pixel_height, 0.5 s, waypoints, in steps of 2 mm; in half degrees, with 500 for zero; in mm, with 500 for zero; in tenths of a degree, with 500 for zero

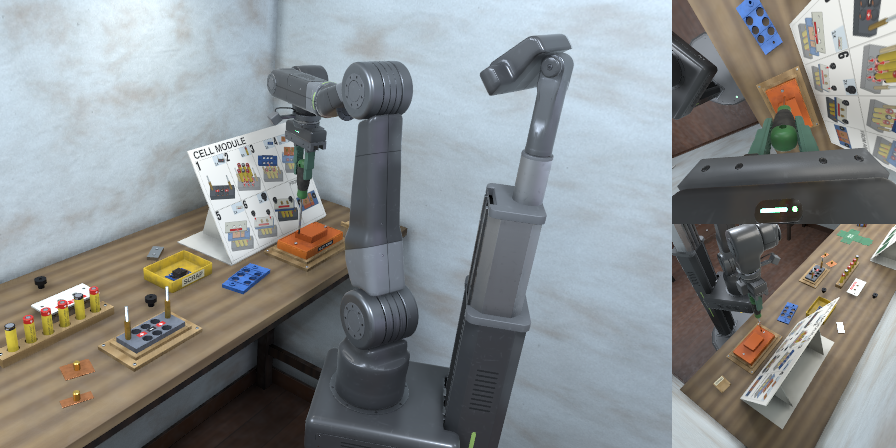R -38 532 1468, -1 100 1, -60 -1 80, 31. Base. Camera 1587, 3 41 91, 100 -8 0

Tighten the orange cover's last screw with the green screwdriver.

R310166530500378499490 B500500500
